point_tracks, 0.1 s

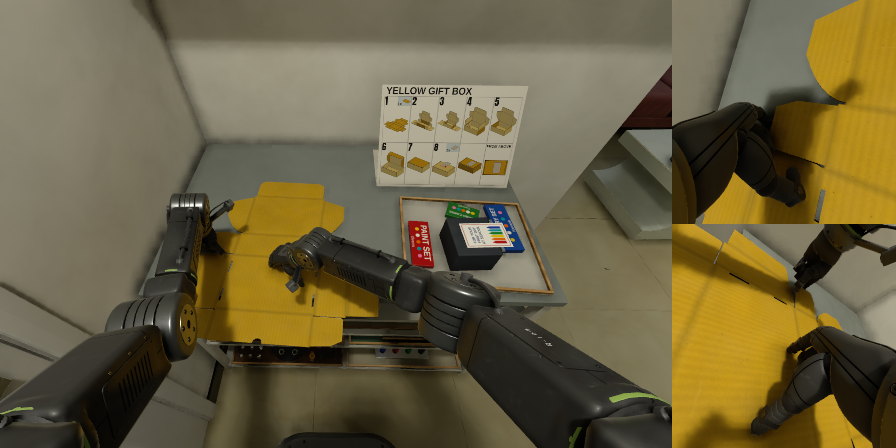R -130 127 779, -1 63 78, -84 -43 34, 62, tips 13 -12 103, 13 89 104, 5 37 62, -8 34 56, -17 32 51. L -321 72 822, 28 77 57, 70 25 -68, 29, tips 13 -11 91, 13 -68 91, 5 -37 62, -8 -34 56, -18 -33 50. Base. Camera 1456, 0 -63 -78
0: (277.9, 246.1, 0.686)
1: (297.1, 280.7, 0.765)
2: (272.1, 265.1, 0.793)
3: (0.013, -0.012, 0.103)
4: (0.013, 0.089, 0.104)
5: (0.005, 0.037, 0.062)
6: (-0.008, 0.034, 0.056)
7: (-0.017, 0.032, 0.051)
10: (192.0, 214.6, 0.754)
11: (220.3, 252.4, 0.805)
12: (212.4, 246.9, 0.838)
13: (0.013, -0.011, 0.091)
14: (0.013, -0.068, 0.091)
15: (0.005, -0.037, 0.062)
16: (-0.008, -0.034, 0.056)
17: (-0.018, -0.033, 0.050)
base: (0.000, 0.000, 0.000)

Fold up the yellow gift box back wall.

0: (279.3, 248.8, 0.693)
1: (296.1, 281.5, 0.774)
2: (275.7, 268.7, 0.798)
3: (0.012, -0.005, 0.105)
4: (0.013, 0.091, 0.103)
6: (-0.008, 0.034, 0.055)
10: (193.6, 214.4, 0.752)
11: (221.3, 252.5, 0.805)
12: (213.6, 246.4, 0.838)
13: (0.013, -0.010, 0.091)
14: (0.012, -0.068, 0.091)
